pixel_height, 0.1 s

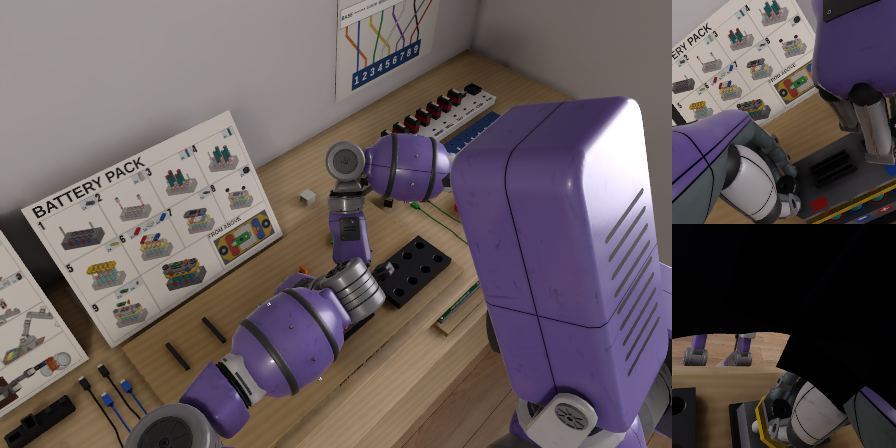R 55 769 577, 0 100 0, 10 0 -99, 16, tips 14 32 124, 24 63 126, 6 64 125, -10 40 64. L -32 769 489, 0 100 0, 76 0 -65, 16, tips 15 -32 124, 24 -63 126, 6 -65 124, -10 -40 63. Base. Camera 889, 2 73 68, 100 -3 0

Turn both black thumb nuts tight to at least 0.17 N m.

R354277120500544500485t503520493i498488496m500490496r500500497 L304317121500546500485t503479492i498514495m500508497r500500497 B500500500
